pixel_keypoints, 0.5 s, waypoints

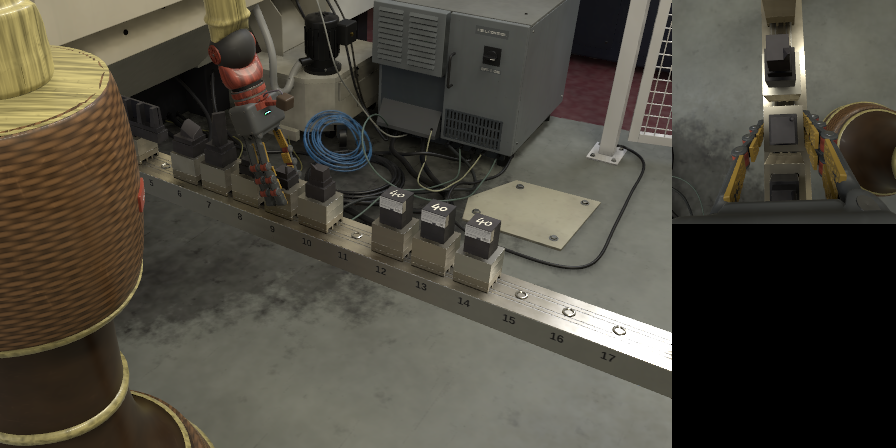R -97 -69 1440, 31 88 35, -55 47 -69, 55. Base. Camera 1378, 0 -84 -55

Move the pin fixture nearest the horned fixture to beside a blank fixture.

R425334484456413481435434486 B500500500
